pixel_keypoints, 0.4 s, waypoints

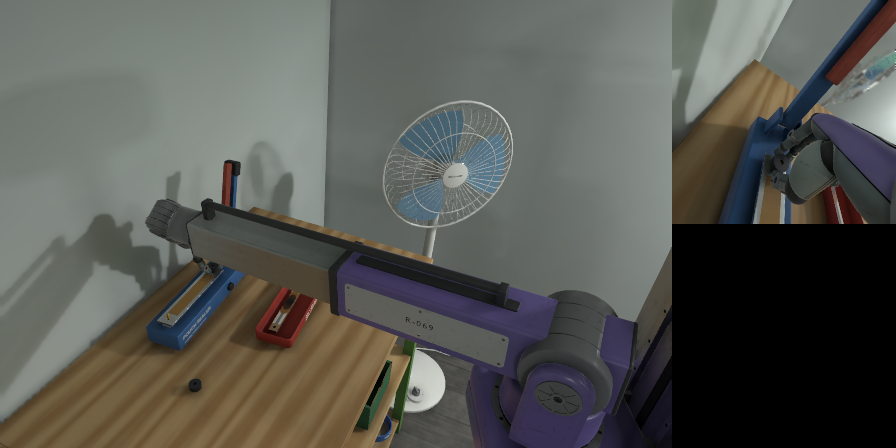R -304 104 1228, -4 83 56, 63 -41 66, 16, tips 13 31 121, 24 63 123, 6 62 122, -8 28 66, -17 31 57. Base. Camera 860, 4 -83 -56

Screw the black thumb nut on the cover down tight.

R371500500373563504381558496t507520493i498489497m500491496r500500497l500499501 B500500500
